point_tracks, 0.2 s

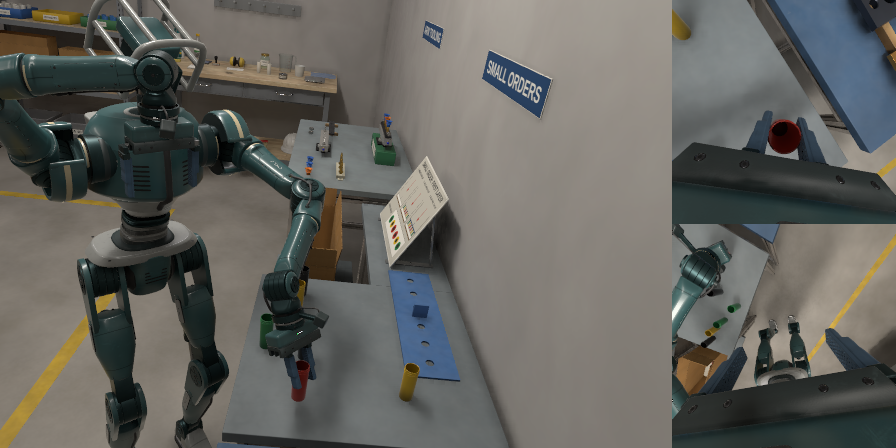R -328 -75 931, -11 89 44, -76 21 -61, 110. L -69 333 1064, 22 97 11, -70 24 -68, 33. Base. Camera 1685, 12 -89 -44
0: (158.5, 121.2, 0.878)
1: (193.7, 178.3, 0.971)
2: (126.1, 189.2, 0.892)
10: (289.9, 324.6, 1.050)
11: (293.6, 382.9, 1.046)
12: (311.7, 371.9, 1.081)
base: (0.000, 0.000, 0.000)

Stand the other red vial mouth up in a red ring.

0: (158.5, 121.1, 0.878)
1: (193.6, 178.3, 0.971)
2: (126.1, 189.2, 0.892)
10: (292.0, 303.8, 1.033)
11: (302.2, 359.4, 1.041)
12: (309.0, 355.2, 1.055)
